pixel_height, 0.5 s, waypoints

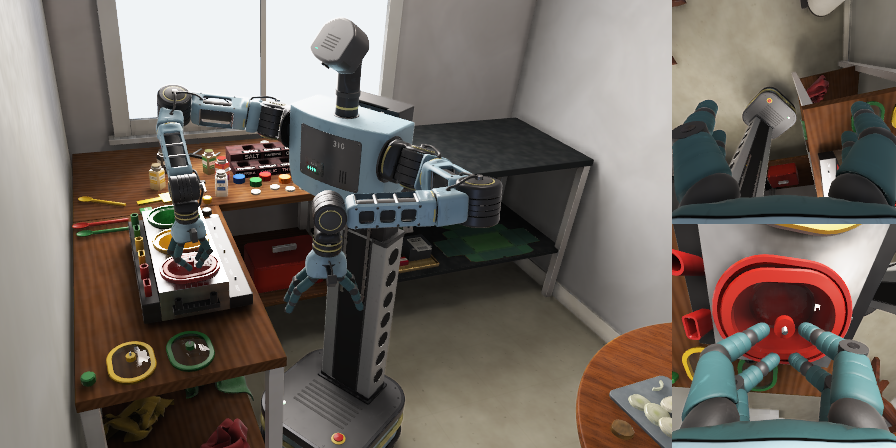R -329 872 1291, 2 100 3, 86 -3 51, 29, tips 19 -22 130, 19 23 131, -19 13 128, -19 -13 129. L 21 761 998, 0 100 0, -99 0 -14, 112, tips 19 76 126, 19 -75 126, -19 -75 126, -19 75 126. Base. Camera 1013, 3 49 87, 100 -6 0

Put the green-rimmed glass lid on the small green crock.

R191260145500500500503t500497501i500503500m500512502r500488502 L323302252i500500500m500500499r500500500 B500500500
